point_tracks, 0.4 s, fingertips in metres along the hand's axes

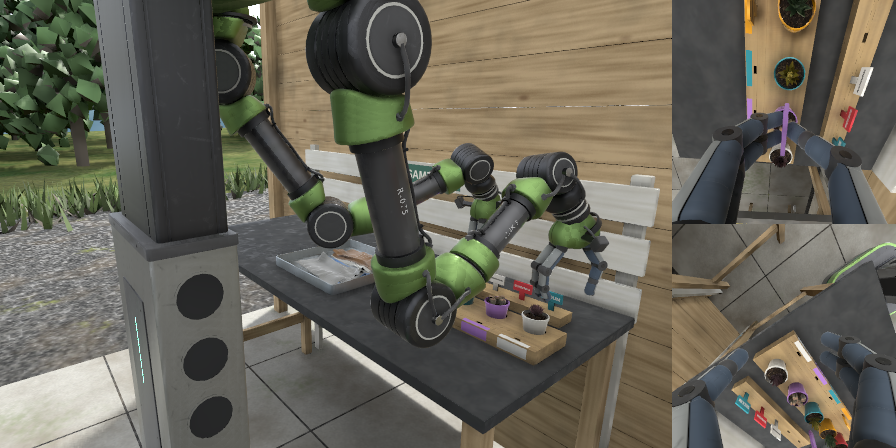R 442 125 831, 1 97 25, -99 4 -13, 79, tips 0 -49 145, 12 48 146, -12 47 147. L 363 69 1069, 1 97 26, 80 -16 58, 0, tips 0 10 145, 12 -7 147, -12 -7 147. Base. Camera 1320, -1 -97 -25
0: (574.1, 227.9, 0.800)
1: (589.4, 286.8, 0.837)
2: (541.7, 289.9, 0.824)
3 thumb: (0.000, -0.049, 0.145)
4 index: (0.012, 0.048, 0.146)
5 middle: (-0.012, 0.047, 0.147)
10: (486.0, 203.3, 1.038)
11: (484.8, 250.2, 1.074)
12: (479.8, 251.8, 1.063)
13 thumb: (0.000, 0.010, 0.145)
14 index: (0.012, -0.007, 0.147)
15 middle: (-0.012, -0.007, 0.147)
base: (0.000, 0.000, 0.000)

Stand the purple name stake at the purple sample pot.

0: (574.0, 227.8, 0.801)
1: (589.4, 286.8, 0.837)
2: (541.6, 289.9, 0.824)
3 thumb: (0.000, -0.048, 0.145)
5 middle: (-0.012, 0.048, 0.147)
10: (486.8, 214.9, 0.996)
11: (485.2, 263.5, 1.031)
12: (480.1, 265.2, 1.019)
13 thumb: (0.000, -0.002, 0.139)
14 index: (0.012, 0.003, 0.142)
15 middle: (-0.012, 0.003, 0.142)
